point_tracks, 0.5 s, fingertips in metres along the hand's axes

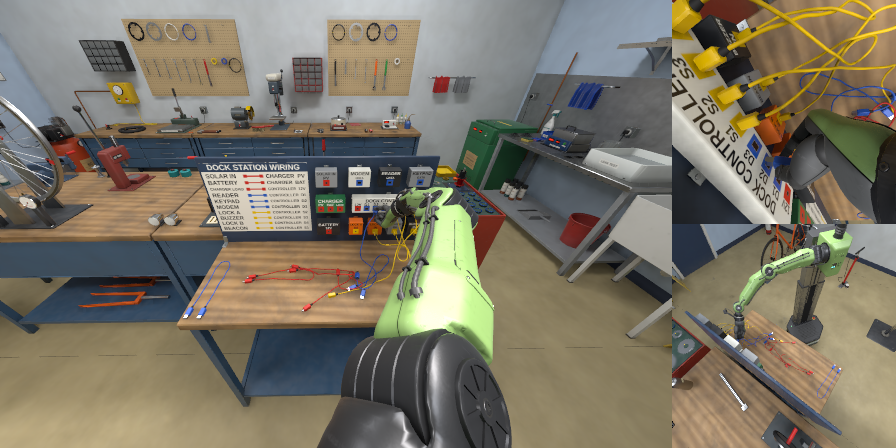R 167 -52 929, -53 -35 77, 6 89 44, 0, tips 14 38 123, 16 60 125, 7 45 63, -10 44 56. Base. Head -60 36. Camera 709, 0 -82 -58
0: (396.8, 220.1, 0.836)
1: (375.3, 208.1, 0.924)
2: (375.2, 212.6, 0.933)
3 thumb: (0.014, 0.038, 0.123)
4 index: (0.016, 0.060, 0.125)
5 middle: (0.007, 0.045, 0.063)
6 ring: (-0.010, 0.044, 0.056)
base: (0.000, 0.000, 0.000)
head: (-1.044, 0.620)

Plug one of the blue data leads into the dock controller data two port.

0: (396.9, 219.8, 0.837)
1: (375.4, 207.7, 0.925)
2: (375.3, 212.1, 0.934)
3 thumb: (0.019, 0.062, 0.112)
4 index: (0.021, 0.033, 0.112)
5 middle: (0.006, 0.045, 0.062)
base: (0.000, 0.000, -0.001)
